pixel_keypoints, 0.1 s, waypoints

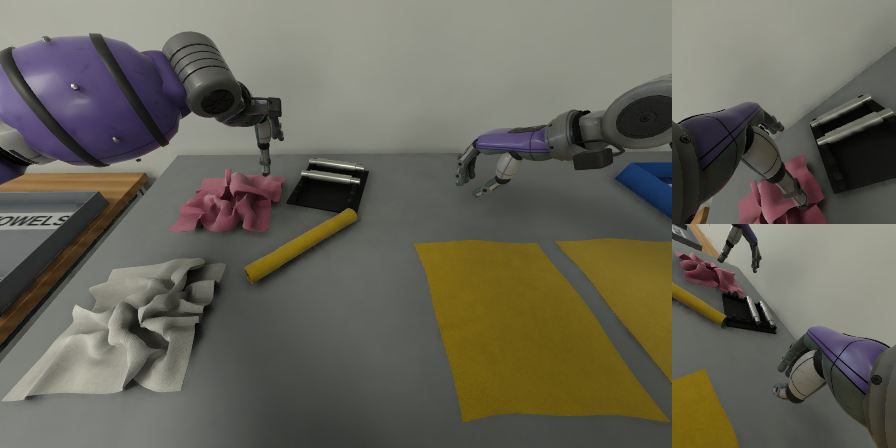R 256 -75 457, -10 58 81, -57 -70 44, 19, tips 15 30 124, 21 64 125, 4 63 125, -13 64 122. L -136 -156 515, 2 56 83, -9 82 -56, 96, tips 15 12 123, 21 -102 125, 4 -106 125, -13 -107 122. Base. Head 0 46. Camera 1239, 0 -70 -72

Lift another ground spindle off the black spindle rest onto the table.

R675355500642451497623430503t500500500i500500500m500500500r500500500 L424308506433417510445367501t500490501i500506500m500510500r500508500 B500500500 E500499
